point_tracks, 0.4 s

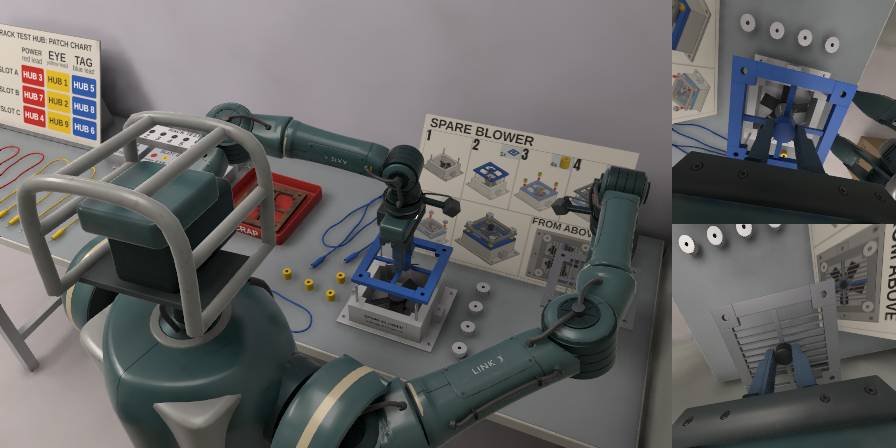R 456 99 1084, 7 74 67, 43 -63 65, 22. L 127 62 1158, 7 74 66, -44 62 -65, 29. Base. Camera 968, -7 -75 -66
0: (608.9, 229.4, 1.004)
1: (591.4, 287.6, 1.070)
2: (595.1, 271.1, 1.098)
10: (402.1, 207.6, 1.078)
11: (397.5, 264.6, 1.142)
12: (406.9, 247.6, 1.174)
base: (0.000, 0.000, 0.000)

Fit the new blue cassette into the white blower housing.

0: (608.9, 229.2, 1.003)
1: (591.8, 285.6, 1.073)
2: (594.8, 272.6, 1.095)
10: (396.3, 213.7, 1.094)
11: (392.9, 267.9, 1.161)
12: (400.4, 254.5, 1.186)
